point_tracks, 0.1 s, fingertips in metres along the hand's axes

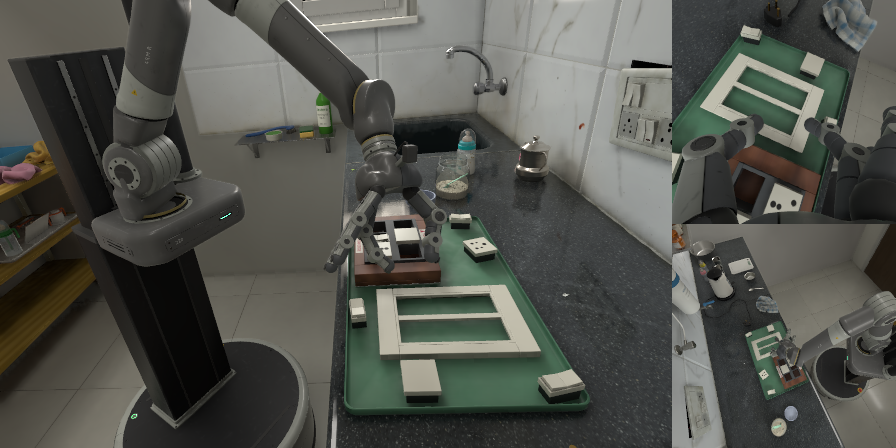R 118 50 631, 22 95 -24, -95 16 -26, 56, tips 0 -40 176, 30 124 157, 0 39 178, -30 123 158. Base. Camera 444, -9 -88 -46
0: (388.5, 185.6, 0.660)
1: (427.8, 249.4, 0.641)
2: (385.9, 257.6, 0.621)
3 thumb: (0.000, -0.040, 0.176)
4 index: (0.030, 0.124, 0.157)
5 middle: (0.000, 0.039, 0.178)
6 ring: (-0.030, 0.123, 0.158)
base: (0.000, 0.000, 0.000)

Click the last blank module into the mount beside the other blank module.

0: (394.8, 199.8, 0.624)
1: (432.5, 270.2, 0.595)
2: (385.3, 275.7, 0.582)
3 thumb: (0.000, -0.041, 0.176)
5 middle: (0.000, 0.038, 0.178)
6 ring: (-0.030, 0.125, 0.157)
